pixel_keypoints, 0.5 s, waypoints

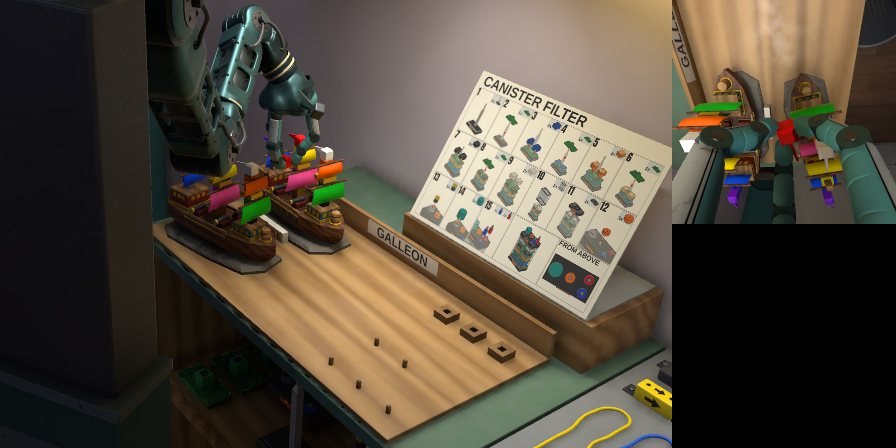R -89 -118 1631, -6 88 48, -99 0 -11, 15, tips 0 -15 153, 16 9 153, -12 7 153. Base. Camera 1705, 6 -88 -48

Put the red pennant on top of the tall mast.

R391269522396363520385363522t500506497i491493495m506497496 B500500500
